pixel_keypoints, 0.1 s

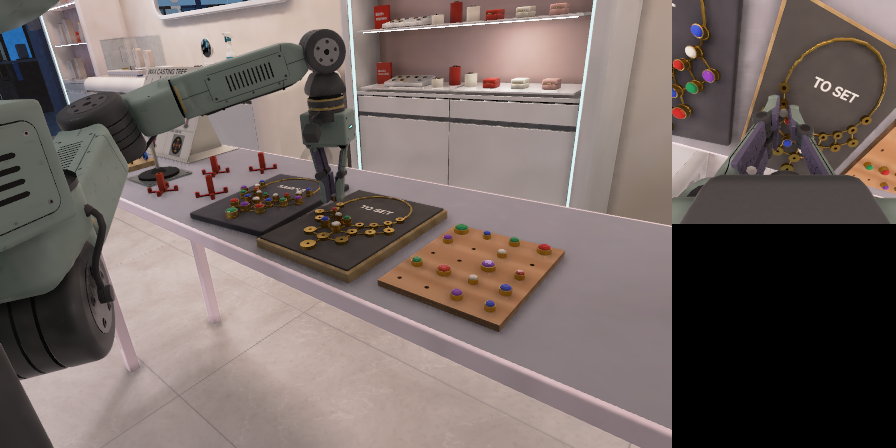R -4 -62 840, 8 91 41, 93 7 -35, 11. Base. Camera 346, -9 -91 -40

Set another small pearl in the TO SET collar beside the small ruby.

R491365506492459504501460508 B500500500
